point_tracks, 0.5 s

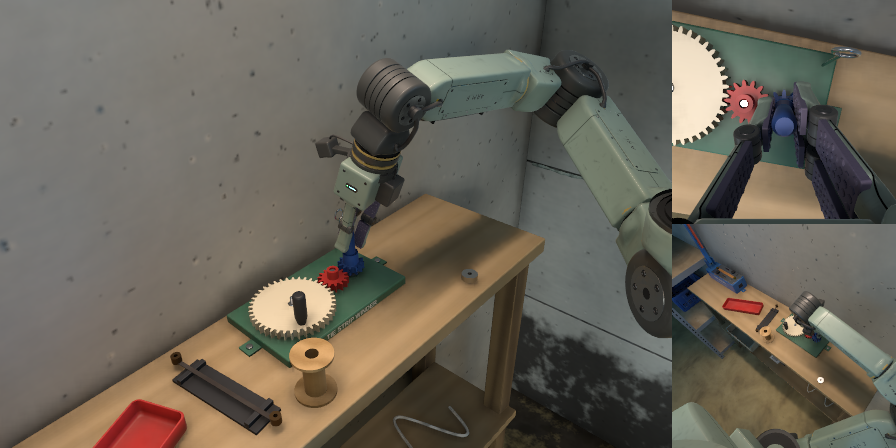R 19 19 861, -21 71 67, 56 -47 68, 15. Camera 552, -6 -85 -53
0: (367.3, 173.8, 0.781)
1: (341.3, 241.2, 0.849)
2: (354.0, 229.9, 0.873)

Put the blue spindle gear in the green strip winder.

0: (367.5, 178.6, 0.785)
1: (344.1, 243.0, 0.858)
2: (351.8, 236.1, 0.872)
